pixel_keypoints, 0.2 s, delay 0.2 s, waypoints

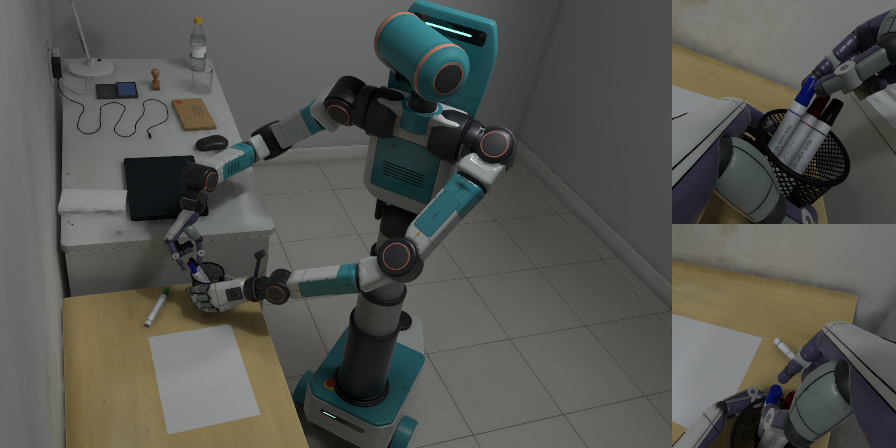R -374 99 1704, 36 92 13, -91 38 -17, 11, tips 15 26 121, 16 68 123, 6 36 86, -8 31 78, -18 32 70. L -343 162 1766, -61 -6 79, 77 -29 57, 79, tips 15 -2 122, 21 -100 120, 4 -92 123, -12 -93 120, -28 -92 103. Camera 1267, 13 -80 -59

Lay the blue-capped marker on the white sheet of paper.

R337497501360558501352563502t500500500i500500500m500500501r499501500l501500501 L393599500385582497358598502t501481499i500508502m500506500r500500500
